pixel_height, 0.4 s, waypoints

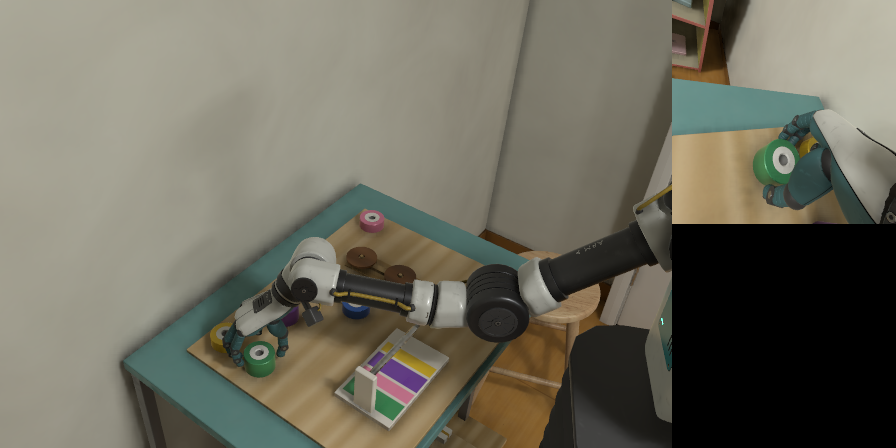R -125 979 844, 0 100 0, -98 0 -20, 61, tips 15 9 124, 24 84 126, 6 85 125, -10 40 66, -21 39 59. Base. Camera 1021, 1 62 78, 100 -2 0

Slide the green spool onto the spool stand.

R258354040500500500477t500508500i500495500m500494500r500500499l500500500 B500500500
